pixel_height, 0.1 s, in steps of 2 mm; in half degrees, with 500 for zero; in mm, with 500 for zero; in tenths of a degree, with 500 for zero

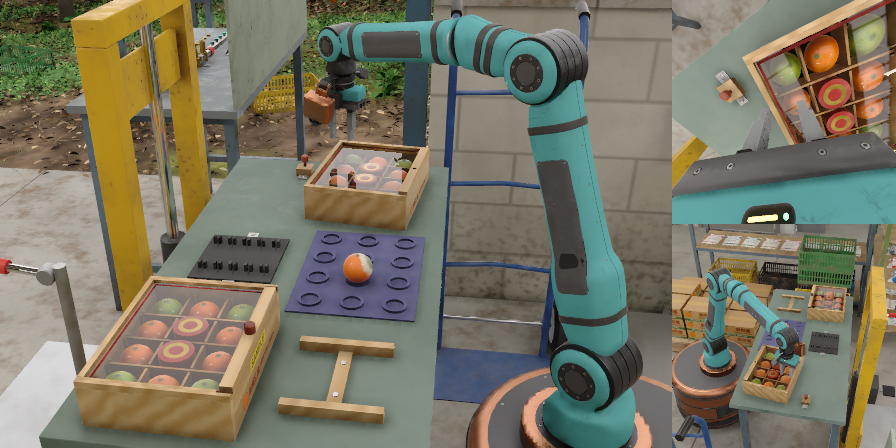R 3 638 1720, 0 100 0, 90 0 -44, 37. Base. Camera 1570, -1 46 89, 100 2 0

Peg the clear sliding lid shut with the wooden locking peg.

R316130462500507501500 B500500500
